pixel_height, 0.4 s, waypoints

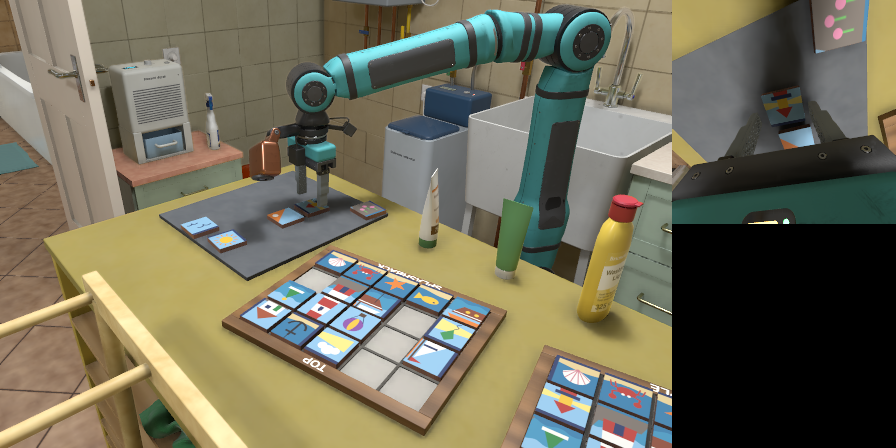R -48 463 1001, 0 100 0, 59 0 -80, 66. Camera 507, 0 47 88, 100 -1 0

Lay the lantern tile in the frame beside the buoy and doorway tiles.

R311202024499499500500
